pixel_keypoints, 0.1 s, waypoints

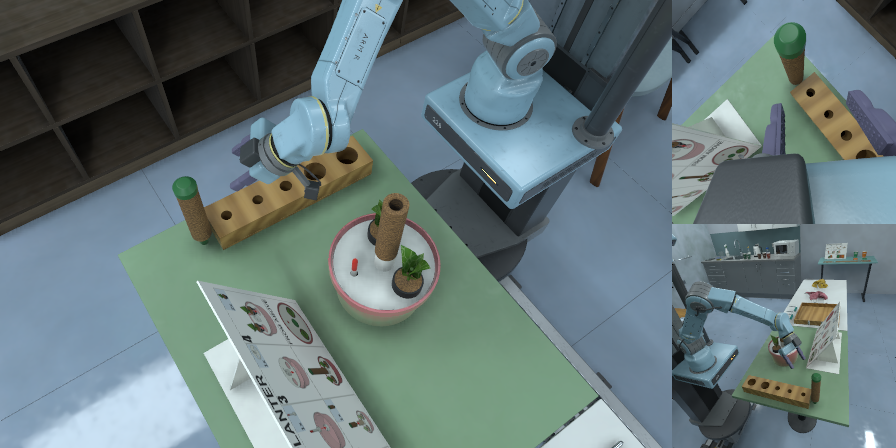R -163 -70 943, -72 39 58, -5 -86 51, 62. Camera 1011, 2 -51 -86

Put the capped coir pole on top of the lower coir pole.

R421404511374483510377422509
